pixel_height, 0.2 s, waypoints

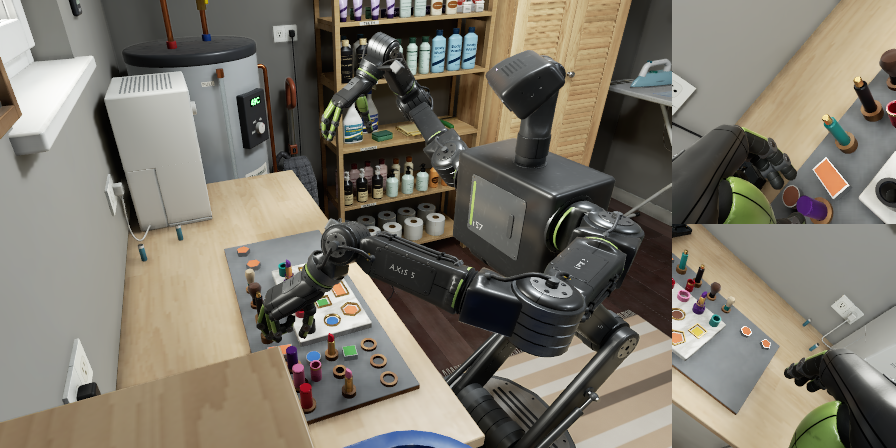R 24 379 1152, 0 100 1, -91 0 -42, 96, tips 15 -12 123, 21 106 124, 4 106 125, -13 107 122, -28 104 102. L -102 576 623, -1 100 0, 100 1 3, 29, tips 14 -25 124, 24 -69 125, 6 -69 125, -10 -41 66, -22 -39 59. Camera 674, -2 49 87, 100 3 0

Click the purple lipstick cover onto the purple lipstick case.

R349132294500500500500 L290338085500500500501t500500500i500500500m500500500r500500500l500500500
